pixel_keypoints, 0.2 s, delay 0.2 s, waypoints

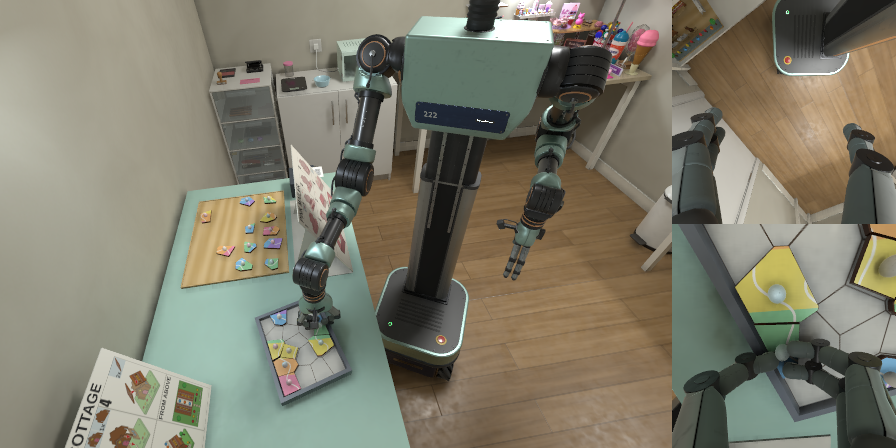R -48 291 1015, 6 72 69, -100 9 -1, 5, tips 0 -14 130, 12 11 131, -12 6 129. L 548 101 1076, 2 71 70, 43 -64 63, 126, tips 0 75 145, 12 -74 147, -12 -74 147. Base. Camera 930, -5 -72 -69

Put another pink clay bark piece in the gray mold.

R479612501489647501476649501t500493500i500507500m500509500 L689507500678524500673573500 B500500500
